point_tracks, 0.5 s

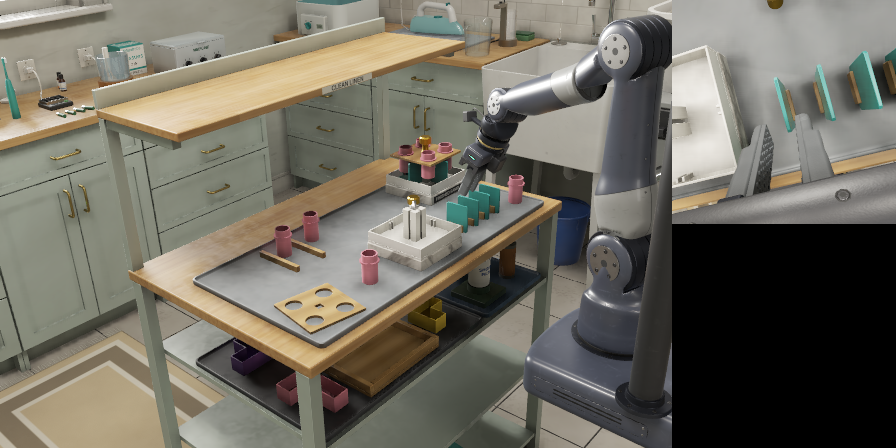R 297 -82 1647, -25 72 64, 68 -34 65, 22. Base. Camera 761, -5 -90 -42
0: (488.0, 144.0, 1.569)
1: (462.0, 189.2, 1.633)
2: (472.4, 183.5, 1.660)
base: (0.000, 0.000, 0.000)

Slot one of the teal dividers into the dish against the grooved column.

0: (480.9, 157.9, 1.593)
1: (455.8, 201.9, 1.658)
2: (466.4, 196.0, 1.684)
